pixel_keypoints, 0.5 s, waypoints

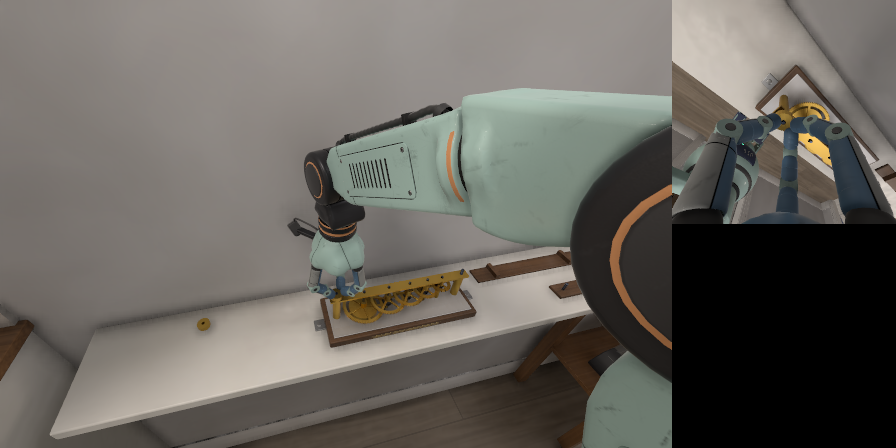R 2 126 559, 0 78 63, 88 -30 37, 12, tips 0 -12 144, 8 12 144, -5 13 144. Base. Camera 558, 0 -78 -63

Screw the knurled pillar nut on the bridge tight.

R499531504482611490514589516t500480502i520504502m476503502 B500500500
